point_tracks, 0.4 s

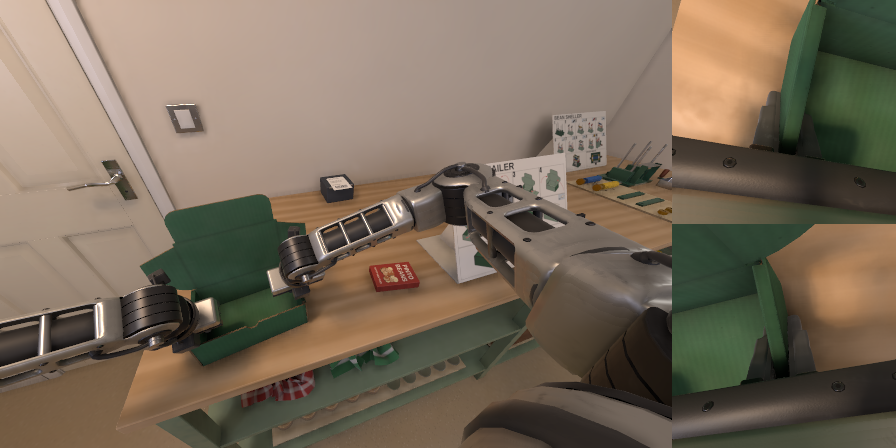R -103 155 557, -20 47 86, 91 -24 34, 9. L -287 224 479, -18 50 85, 90 -25 34, 9. Base. Head -29 35. Camera 479, 0 -82 -58
0: (295.8, 271.4, 0.454)
1: (287.7, 287.3, 0.552)
2: (299.2, 283.3, 0.562)
10: (177.8, 320.4, 0.377)
11: (208.4, 324.8, 0.484)
12: (193.3, 330.4, 0.474)
base: (0.000, 0.000, 0.000)
head: (-0.500, 0.619)

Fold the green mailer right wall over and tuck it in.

0: (294.8, 273.6, 0.458)
1: (287.6, 289.0, 0.556)
2: (298.3, 285.3, 0.566)
10: (179.7, 325.9, 0.381)
11: (207.2, 328.4, 0.488)
12: (197.0, 332.3, 0.481)
